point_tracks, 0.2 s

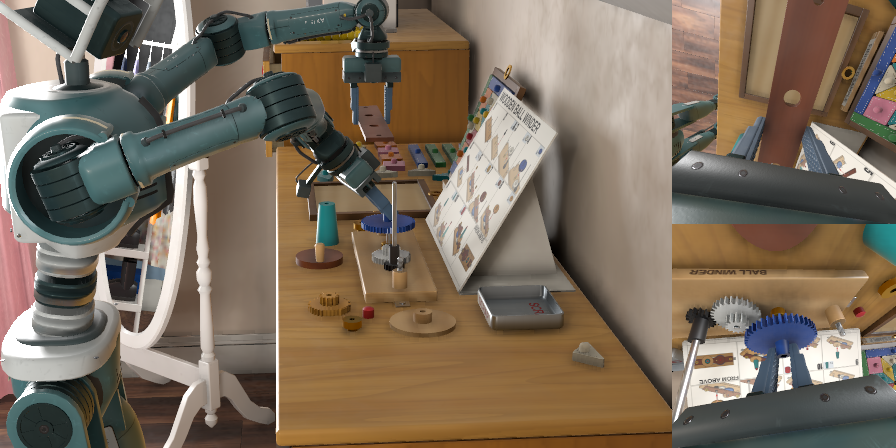R 91 -25 1973, 63 66 40, -31 -25 92, 17. L 70 -210 2211, 0 96 28, 100 -2 5, 51. Base. Camera 1660, -1 -96 -28
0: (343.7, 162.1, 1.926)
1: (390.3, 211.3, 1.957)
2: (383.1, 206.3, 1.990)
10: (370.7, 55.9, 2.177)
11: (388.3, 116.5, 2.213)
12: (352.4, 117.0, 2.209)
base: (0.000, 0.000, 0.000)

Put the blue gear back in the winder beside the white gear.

0: (343.8, 174.5, 1.932)
1: (388.6, 222.2, 1.970)
2: (384.7, 219.4, 1.989)
10: (370.7, 55.7, 2.177)
11: (385.9, 116.3, 2.212)
12: (354.8, 116.8, 2.209)
